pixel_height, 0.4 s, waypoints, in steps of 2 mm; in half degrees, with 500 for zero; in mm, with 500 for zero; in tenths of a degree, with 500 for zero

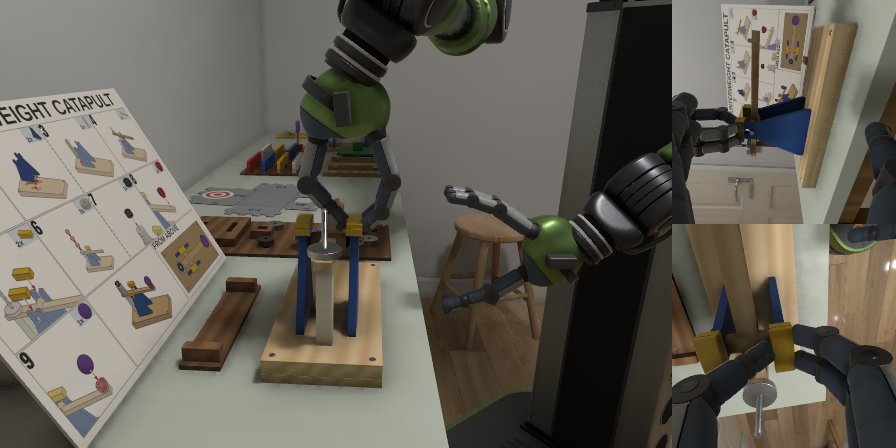R 21 162 521, 10 99 -1, 99 -10 -8, 10, tips 0 -14 143, 12 12 146, -12 13 146. L 151 231 595, -100 4 7, 4 100 0, 126, tips 0 75 145, 12 -74 147, -12 -74 147. Base. Camera 1069, 0 31 95, 100 0 0

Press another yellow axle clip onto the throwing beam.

R354219451500500500490t500538475i500464476m500465478 L454250419 B500500500
